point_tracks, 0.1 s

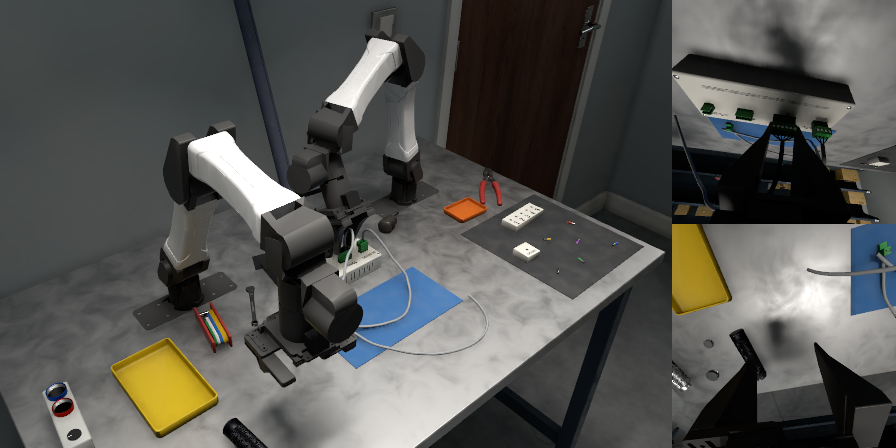R -78 195 910, -2 81 58, 79 -34 51, 75. L 12 46 1228, 30 93 19, 78 -36 51, 30. Camera 790, 0 -83 -56
0: (281.0, 293.2, 0.840)
1: (256.5, 366.8, 0.886)
2: (309.0, 338.5, 0.934)
10: (323.1, 190.0, 1.205)
11: (350.4, 241.0, 1.241)
12: (331.5, 250.2, 1.216)

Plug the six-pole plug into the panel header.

0: (281.1, 293.3, 0.840)
1: (256.5, 366.8, 0.886)
2: (309.0, 338.5, 0.934)
10: (323.2, 190.9, 1.205)
11: (348.6, 242.7, 1.239)
12: (333.5, 250.1, 1.219)
